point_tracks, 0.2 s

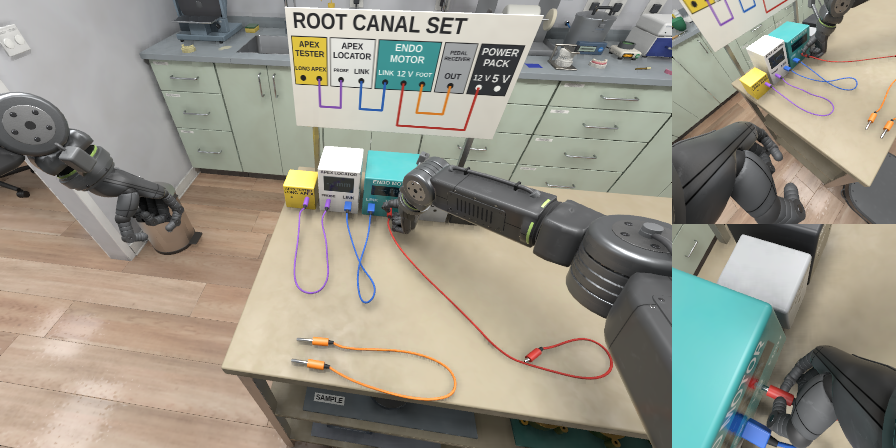R 124 -23 733, -63 4 78, 64 60 48, 2, tips 16 28 90, 16 47 92, 5 38 52, -9 36 47, -18 35 43. L -279 21 471, 12 95 30, -47 32 -82, 18, tips 14 -18 91, 14 -61 91, 5 -36 62, -8 -33 55, -18 -33 50. Base. Head 8 46. Camera 545, 0 -69 -72
0: (428.9, 210.1, 0.639)
1: (383.6, 210.6, 0.727)
2: (388.6, 216.2, 0.738)
3: (0.016, 0.028, 0.090)
4: (0.016, 0.047, 0.092)
5: (0.005, 0.038, 0.052)
6: (-0.009, 0.036, 0.047)
7: (-0.018, 0.035, 0.043)
10: (131.9, 159.0, 0.435)
11: (145.0, 240.9, 0.456)
12: (168.0, 232.2, 0.487)
13: (0.014, -0.018, 0.091)
14: (0.014, -0.061, 0.091)
15: (0.005, -0.036, 0.062)
16: (-0.008, -0.033, 0.055)
17: (-0.018, -0.033, 0.050)
base: (0.000, 0.000, 0.000)
head: (0.138, 0.800)

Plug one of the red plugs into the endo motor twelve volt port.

0: (428.7, 209.8, 0.640)
1: (383.7, 210.7, 0.729)
2: (388.2, 215.7, 0.738)
3: (0.016, 0.034, 0.088)
4: (0.017, 0.040, 0.088)
5: (0.005, 0.038, 0.053)
6: (-0.009, 0.035, 0.047)
10: (132.3, 158.9, 0.435)
11: (145.2, 240.8, 0.456)
12: (168.3, 232.1, 0.487)
13: (0.013, -0.018, 0.091)
head: (0.136, 0.800)
